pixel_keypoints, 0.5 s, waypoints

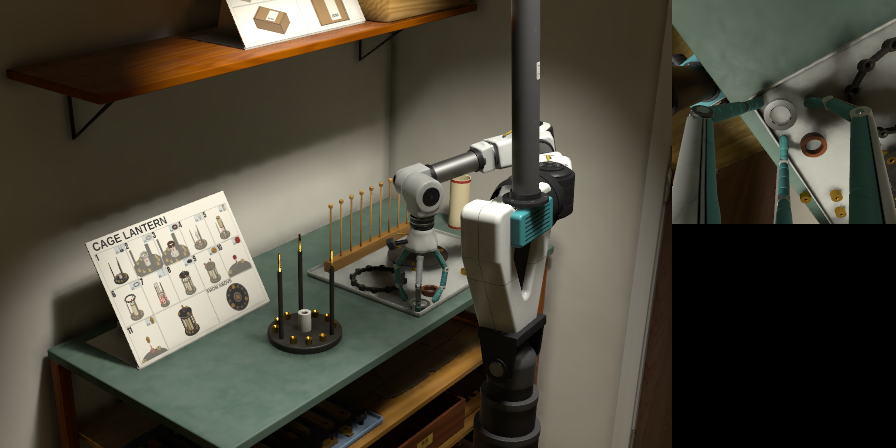R 207 192 2374, 0 92 39, 14 -38 91, 70, tips 0 -41 199, 36 21 200, -36 21 199. Base. Camera 1108, 0 -92 -38

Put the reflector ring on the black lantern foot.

R583549500581624503583604497t500509500i492496500m507496500 B500500500
